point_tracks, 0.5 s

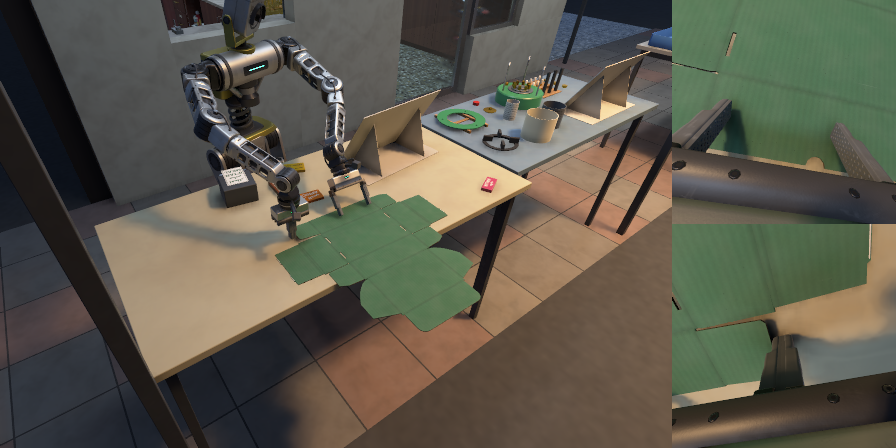R -143 34 1343, 1 78 62, -83 35 -43, 0. L 66 -61 1458, 36 93 6, -83 35 -43, 110. Base. Camera 881, -1 -78 -62
0: (288.4, 203.5, 1.268)
1: (293.9, 232.3, 1.347)
2: (288.5, 234.5, 1.339)
10: (341.5, 173.9, 1.450)
11: (338.3, 211.9, 1.430)
12: (368.2, 199.8, 1.486)
base: (0.000, 0.000, 0.000)

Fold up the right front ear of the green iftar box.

0: (293.6, 190.3, 1.250)
1: (301.0, 219.2, 1.332)
2: (295.4, 221.7, 1.324)
10: (341.5, 174.5, 1.452)
11: (338.1, 212.5, 1.432)
12: (368.0, 200.5, 1.488)
